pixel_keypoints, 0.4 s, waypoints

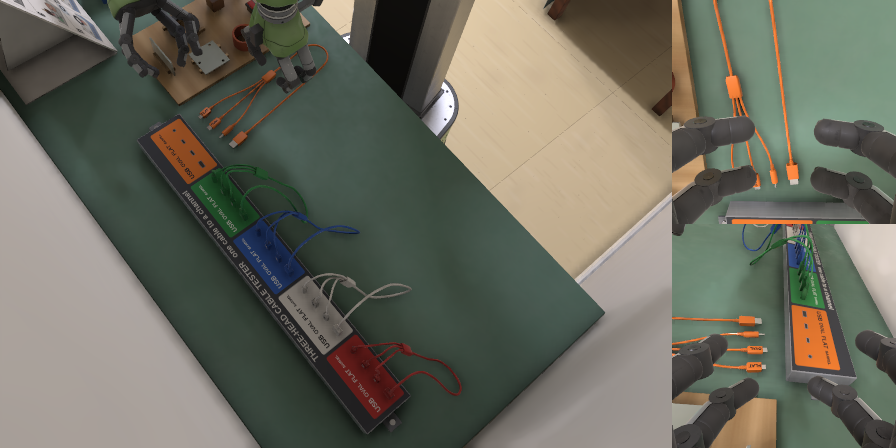R -285 -279 1026, 44 88 17, -73 46 -50, 88, tips 18 -46 146, 18 58 147, -18 25 147, -18 -27 147. L -96 -265 1030, -6 36 93, 63 74 -24, 36, tips 18 26 130, 18 -26 131, -18 -26 130, -18 26 130. Base. Camera 980, 6 -36 -93

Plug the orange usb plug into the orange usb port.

R301159498360244498308273500t500499500i500500500m500500500r500500500 L444202499456290499435254500t500500500i500499500m500500500r500500500 B501503500
